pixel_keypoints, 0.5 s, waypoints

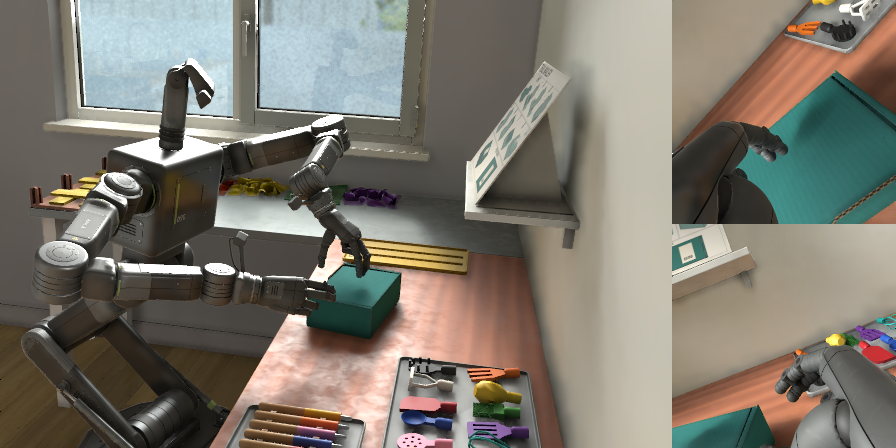R -36 151 1532, 66 24 71, 74 -5 -67, 49, tips 15 15 125, 23 79 125, 6 79 126, -10 40 66, -21 39 60. L 13 105 1722, -4 95 31, -90 -17 39, 90, tips 15 5 124, 24 -98 125, 7 -101 126, -9 -40 66, -22 -39 59. Base. Camera 731, 4 -95 -30

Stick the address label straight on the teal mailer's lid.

R488586486501630486543623472t501479500i500520500m500521500r500500500l501500499 L524481503506543509538560496t500500500i500499500m500501500r500500499l500500499 B500501500
